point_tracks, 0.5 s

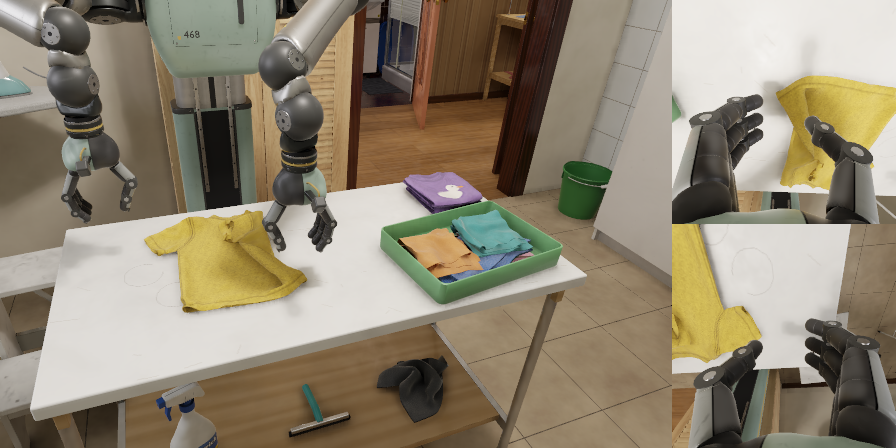R -442 -34 919, -3 86 52, -94 16 -31, 49, tips 0 -35 145, 23 32 147, 0 32 147, -23 32 147. L -68 29 881, -4 86 51, -93 15 -33, 48, tips 0 34 145, 23 -32 147, 0 -32 147, -23 -32 147. Base. Camera 1374, 3 -86 -51
0: (88.9, 146.2, 0.857)
1: (123.3, 202.5, 0.930)
2: (83.9, 207.8, 0.908)
3: (0.000, -0.035, 0.145)
4: (0.023, 0.032, 0.147)
5: (0.000, 0.032, 0.147)
6: (-0.023, 0.032, 0.147)
10: (298.2, 179.6, 0.820)
11: (280.0, 241.9, 0.870)
12: (315.6, 236.0, 0.892)
13: (0.000, 0.034, 0.145)
14: (0.023, -0.032, 0.147)
15: (0.000, -0.032, 0.147)
16: (-0.023, -0.032, 0.147)
base: (0.000, 0.000, 0.000)

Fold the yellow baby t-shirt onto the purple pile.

0: (88.8, 146.3, 0.856)
1: (123.1, 202.6, 0.929)
2: (83.9, 207.9, 0.908)
10: (300.4, 192.2, 0.831)
11: (282.4, 252.3, 0.883)
12: (317.8, 247.9, 0.900)
13: (0.000, 0.033, 0.145)
14: (0.023, -0.031, 0.147)
15: (0.000, -0.031, 0.147)
16: (-0.023, -0.031, 0.147)
